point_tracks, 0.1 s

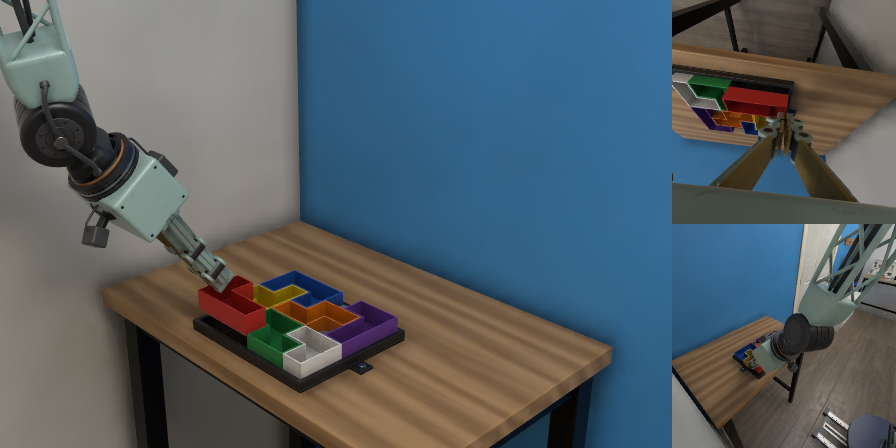R -171 71 1237, 45 57 69, -69 -27 67, 0. Camera 607, 0 -93 -37
0: (164.9, 225.6, 1.155)
1: (218.8, 275.8, 1.230)
2: (210.2, 271.3, 1.244)

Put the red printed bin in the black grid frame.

0: (165.6, 234.0, 1.159)
1: (219.2, 283.4, 1.235)
2: (210.8, 279.0, 1.248)
